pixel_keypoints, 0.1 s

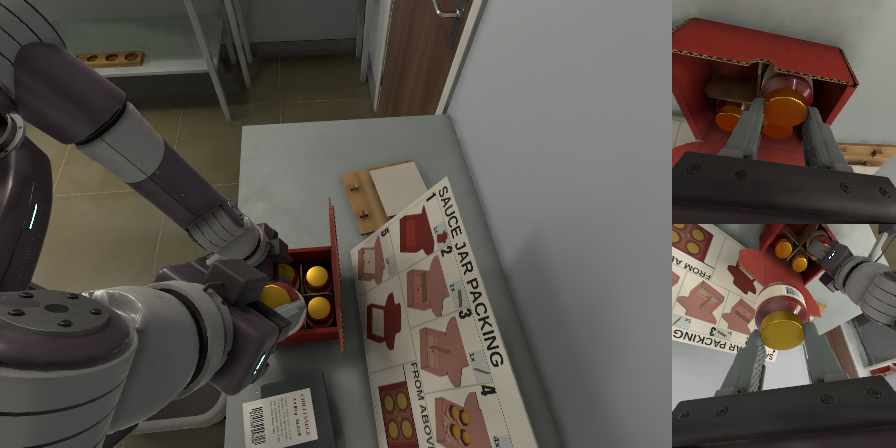R -66 79 356, 26 6 96, -84 -48 25, 43. L -100 95 679, 30 43 85, -9 -87 48, 43. Base. Camera 734, 1 -49 -87

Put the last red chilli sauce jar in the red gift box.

R358655497455635502414594494 L417544531448558522449596530
